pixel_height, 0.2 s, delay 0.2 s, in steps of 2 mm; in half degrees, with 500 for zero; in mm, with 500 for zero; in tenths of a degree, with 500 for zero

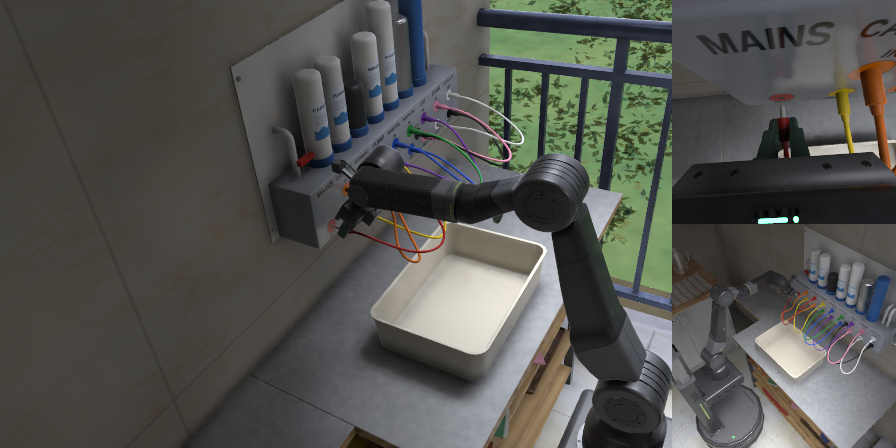R -92 869 1192, -43 85 30, 57 0 82, 12. Base. Camera 1992, -8 58 81, 99 13 0

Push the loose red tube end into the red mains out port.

R339227561500501500488 B500500500
